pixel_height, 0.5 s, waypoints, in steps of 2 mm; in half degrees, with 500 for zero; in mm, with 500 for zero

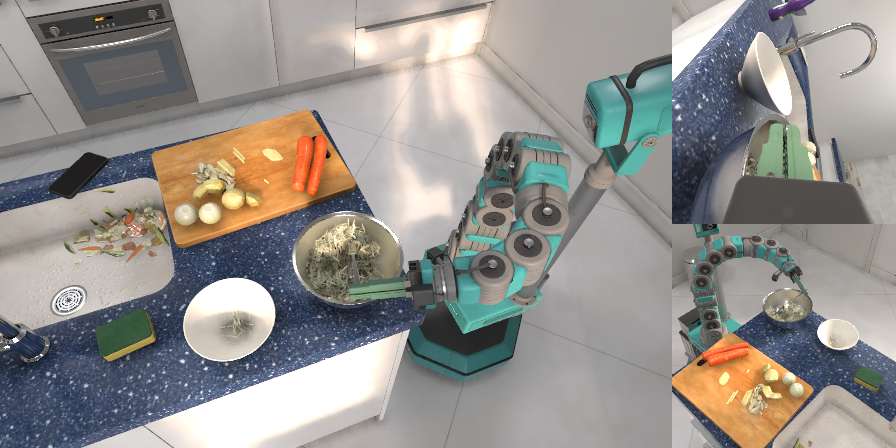R 35 714 398, -98 18 -1, -17 -89 43, 1. Camera 1695, 0 79 61, 100 0 0

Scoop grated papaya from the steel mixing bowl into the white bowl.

R356293490511501505499
